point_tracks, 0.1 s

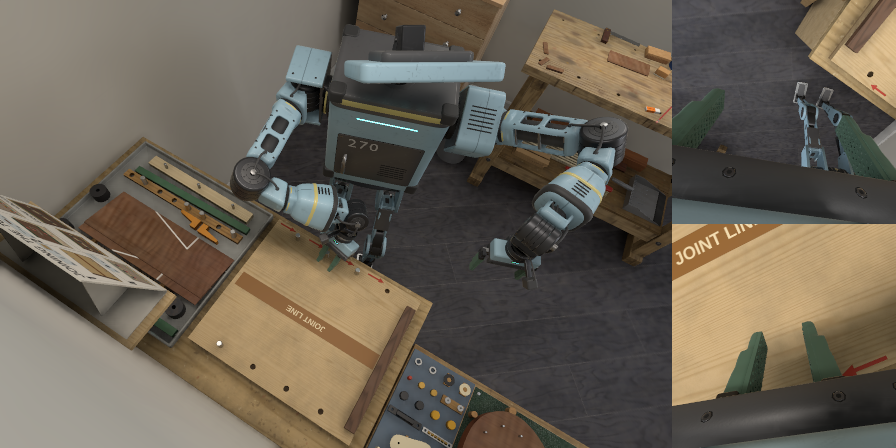R -32 121 1263, -42 70 57, -73 -64 25, 36. L 418 120 1054, -9 47 88, -98 -20 1, 110. Base. Camera 1267, 9 -47 -88
0: (341.3, 235.4, 1.194)
1: (331.2, 267.6, 1.256)
2: (318.4, 255.8, 1.270)
10: (516.8, 250.2, 0.948)
11: (470.2, 263.9, 1.054)
12: (519.1, 274.0, 1.053)
base: (0.000, 0.000, 0.000)

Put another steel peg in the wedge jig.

0: (323.3, 233.0, 1.195)
1: (309.8, 264.6, 1.253)
2: (299.0, 251.3, 1.269)
10: (517.0, 250.2, 0.948)
11: (470.4, 264.0, 1.055)
12: (519.2, 274.0, 1.053)
